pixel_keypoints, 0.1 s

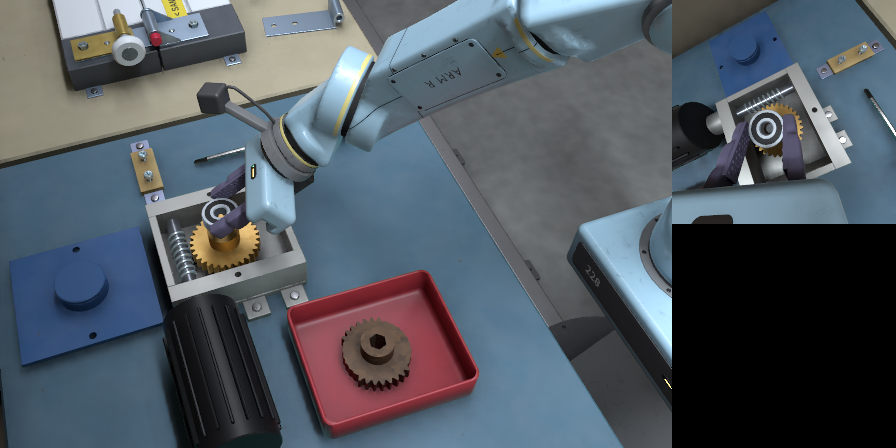R -122 -30 806, -75 46 48, -9 -78 62, 38. Camera 698, 0 -62 -78

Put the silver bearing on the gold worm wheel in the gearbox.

R467382509387490513387441503
